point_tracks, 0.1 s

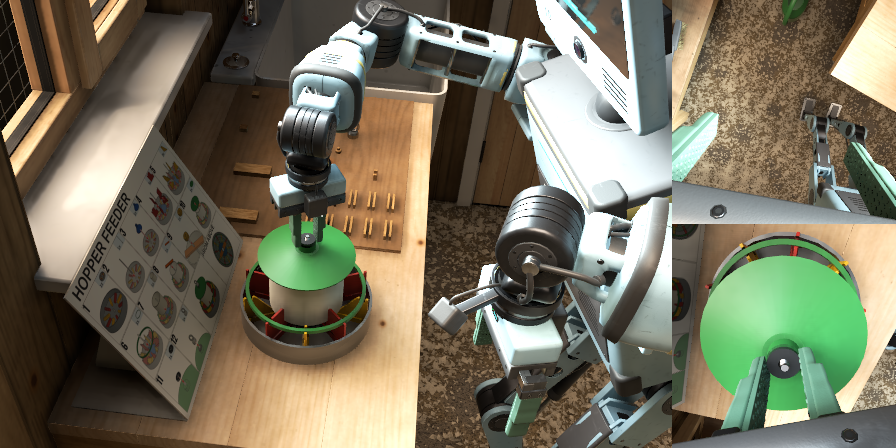R -47 19 1304, -3 75 66, 92 -23 31, 27. L 176 166 850, -4 74 67, -15 -67 73, 110. Base. Camera 1082, 4 -74 -67
0: (307.1, 177.6, 1.224)
1: (292.9, 238.1, 1.297)
2: (319.4, 231.4, 1.311)
10: (520.6, 301.6, 0.770)
11: (481.7, 330.9, 0.897)
12: (518.0, 428.9, 0.802)
base: (0.000, 0.000, 0.000)

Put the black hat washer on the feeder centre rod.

0: (307.1, 180.1, 1.228)
1: (300.5, 238.4, 1.304)
2: (312.0, 235.5, 1.311)
10: (520.8, 301.5, 0.770)
11: (481.8, 330.8, 0.897)
12: (518.1, 428.8, 0.802)
